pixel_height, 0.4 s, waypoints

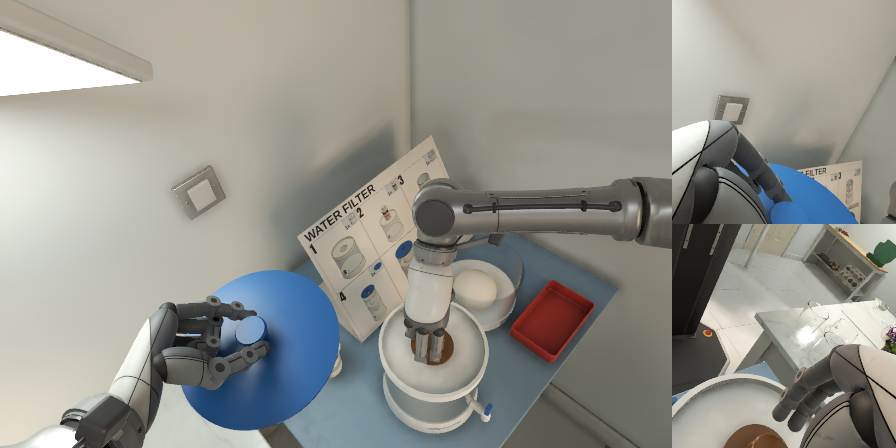R 75 663 328, 1 100 1, -35 1 -94, 50, tips 13 16 134, 25 83 135, 7 83 135, -11 44 68. L -149 397 213, 71 59 39, 48 0 -88, 15, tips 15 -29 133, 18 -71 135, 7 -49 68, -11 -46 60. Base. Camera 889, -10 74 67, 99 14 0

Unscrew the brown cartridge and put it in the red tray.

R434334225501598501498t500502500m500500500r500500502 L250331492500500500486t503464485i504534485m500500500r500501501 B500500500
